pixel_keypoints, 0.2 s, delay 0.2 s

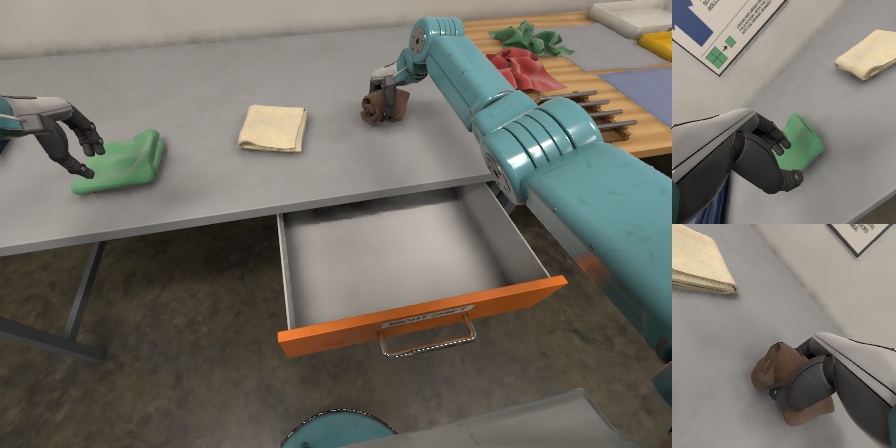R 108 -266 691, 0 58 82, -43 -74 52, 12, tips 16 35 123, 21 61 125, 4 63 124. L -401 -105 468, -2 53 85, 19 84 -51, 36, tips 15 -22 124, 21 -72 125, 4 -72 126. Base. Head -12 54. Camera 1242, 0 -58 -81

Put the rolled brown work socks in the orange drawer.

R552258500548342497540328502t500497502i501500500m500499500 L188302500251424497259383503t500500500i500500500m500500499 E500500
